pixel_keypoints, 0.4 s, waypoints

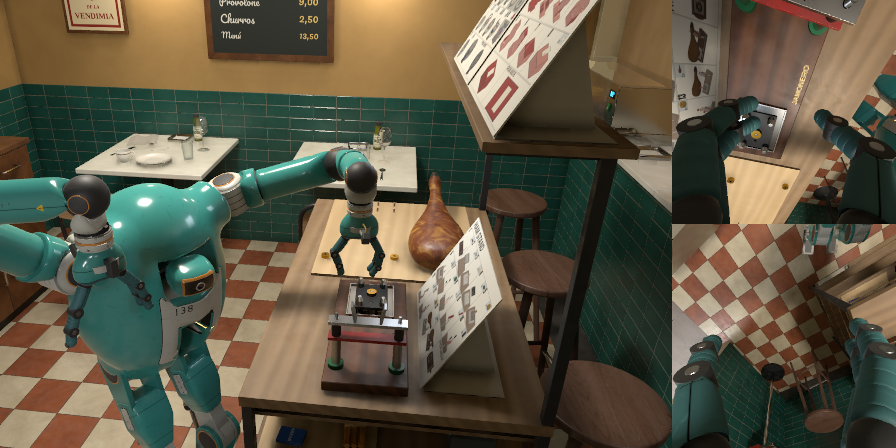R -405 169 982, -1 91 42, 58 -34 74, 126, tips 0 -75 146, 12 74 147, -12 74 147. L 52 108 1326, -2 91 42, -99 3 -11, 57, tips 0 40 146, 12 -34 147, -12 -33 147. Base. Camera 1767, 1 -91 -42

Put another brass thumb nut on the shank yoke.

R263551500237669500308612500i500500500m500500500 L512488583500553578522548583t500491500i500510499m500509499 B500500500
